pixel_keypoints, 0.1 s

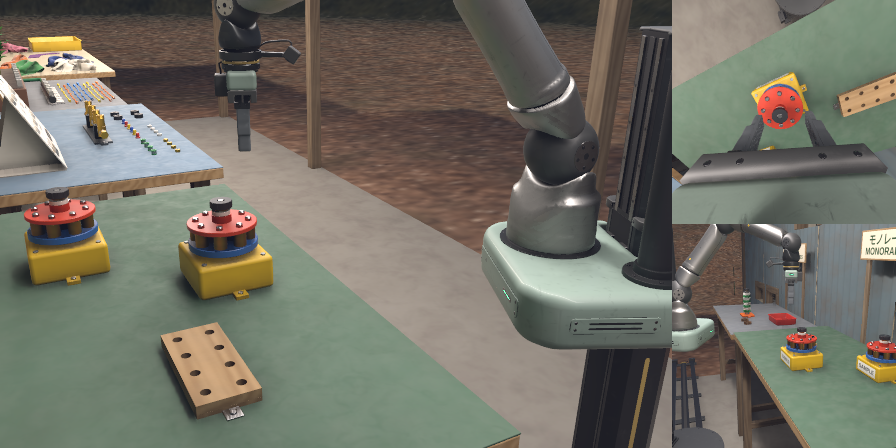R -160 -148 1120, -1 94 35, 14 35 -93, 60. Base. Camera 527, 0 -94 -35

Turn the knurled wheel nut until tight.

R426258491428356491429372491 B500500500
